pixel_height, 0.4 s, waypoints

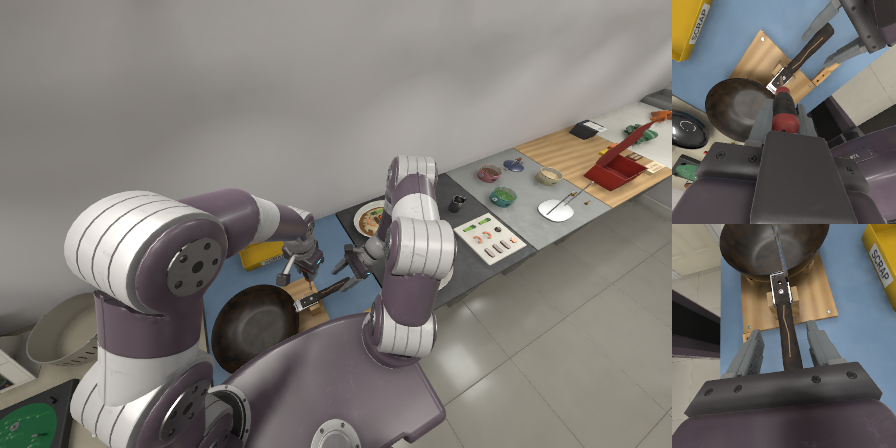R 12 732 321, -65 69 -31, -42 2 91, 60. L -82 589 284, 1 100 1, 85 0 -53, 31. Base. Camera 887, 0 79 61, 100 0 0

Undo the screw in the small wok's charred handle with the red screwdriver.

R338280153501499501500 L306271298500501501490 B500500500
